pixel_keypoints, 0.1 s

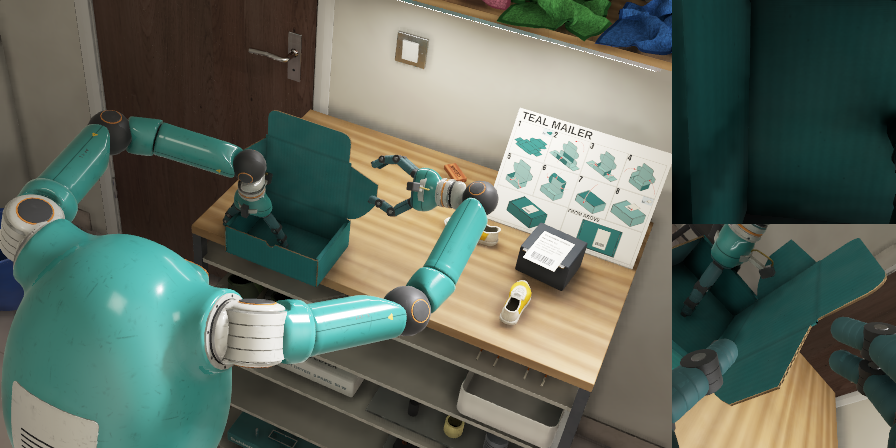R 90 -89 1901, -86 -16 49, 15 -99 -6, 58, tips 0 -38 145, 12 37 147, -12 37 147. L -188 15 2081, -1 59 81, 89 38 -26, 126, tips 0 75 145, 12 -74 147, -12 -74 147. Base. Camera 2261, 6 -76 -64

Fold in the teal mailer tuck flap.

R586437507531445504541389506t500500501i500500500m500500500 L417469503444532505394496502t500493503i500500500m500501500 B500500500
